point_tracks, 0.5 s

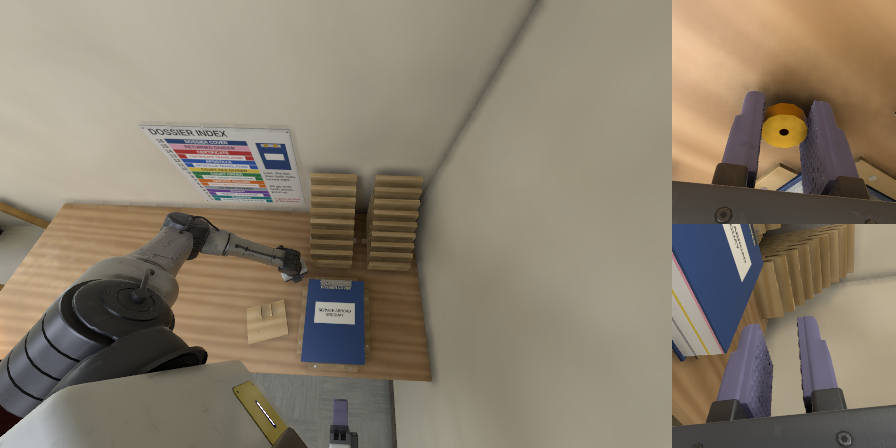R 12 506 626, 4 -84 55, 0 -55 -84, 20. L -164 214 938, 0 47 88, 90 -38 20, 27. Base. Head 42 62. Camera 950, 0 -47 -88
0: (337.9, 465.4, 0.561)
1: (339.3, 403.2, 0.643)
2: (339.6, 405.1, 0.609)
10: (291.1, 265.3, 0.833)
11: (301.2, 271.7, 0.943)
12: (290.7, 276.4, 0.934)
base: (0.000, 0.000, 0.000)
head: (0.732, 1.081)

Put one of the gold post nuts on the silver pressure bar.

0: (337.9, 465.2, 0.561)
1: (339.2, 403.0, 0.643)
2: (339.5, 404.9, 0.609)
10: (294.2, 260.8, 0.763)
11: (301.3, 269.0, 0.872)
12: (297.1, 272.4, 0.866)
